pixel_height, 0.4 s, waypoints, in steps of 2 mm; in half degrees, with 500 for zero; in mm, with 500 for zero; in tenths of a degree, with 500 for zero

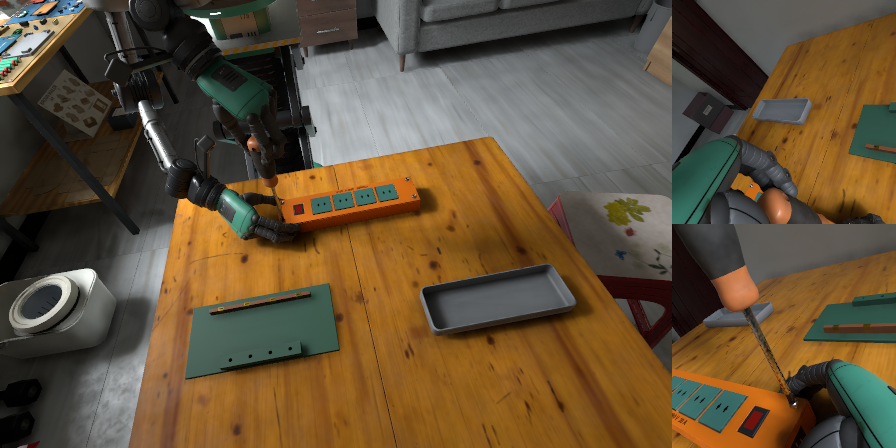R -159 533 477, 78 55 31, 37 0 -93, 68, tips 15 6 125, 23 91 125, 7 89 125, -10 43 56, -22 42 51. L -161 341 446, 5 100 1, -86 3 51, 24, tips 14 -27 124, 23 -65 125, 6 -67 126, -10 -43 56, -21 -38 54. Base. Camera 1237, -8 77 64, 99 10 0

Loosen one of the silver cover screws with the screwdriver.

R286215352500500500485t501529496i499484500m499484498r500499500l501500500 L260153447500418499485t503473491i498512496m499515494r500500499l501500500 B500500500
